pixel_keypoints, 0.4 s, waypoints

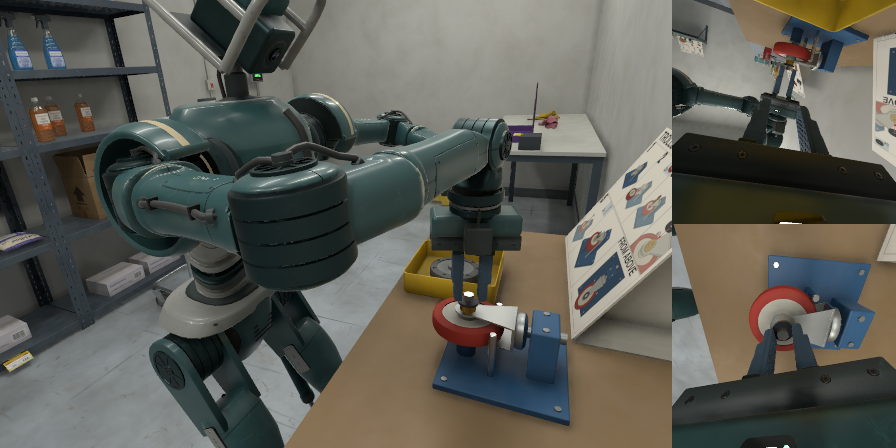R 190 95 572, 7 93 36, 99 -1 -17, 22. L 246 -31 749, -30 56 -77, 95 8 -31, 34. Base. Camera 419, -7 -93 -35

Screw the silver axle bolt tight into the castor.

R636479501619601486644593515 L633428500 B500500500
